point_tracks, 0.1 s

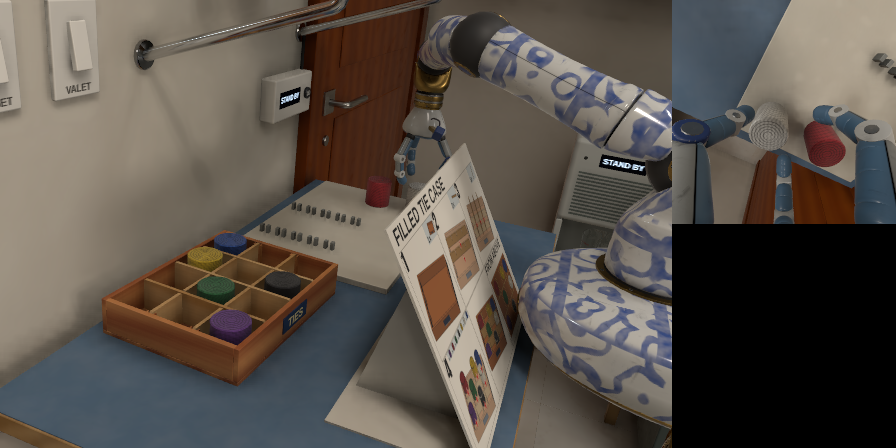R 175 -105 1368, -10 92 37, -93 -22 29, 68, tips 0 -42 147, 36 21 147, -37 21 146. Base. Camera 1337, 10 -92 -39
0: (424.5, 119.5, 1.324)
1: (436.1, 178.3, 1.355)
2: (396.4, 170.4, 1.381)
3: (0.000, -0.042, 0.147)
4: (0.036, 0.021, 0.147)
5: (-0.037, 0.021, 0.146)
base: (0.000, 0.000, 0.000)

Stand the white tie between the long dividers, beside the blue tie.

0: (429.6, 119.0, 1.348)
1: (440.6, 176.7, 1.381)
2: (401.2, 168.6, 1.406)
3: (0.000, -0.043, 0.147)
4: (0.036, 0.022, 0.147)
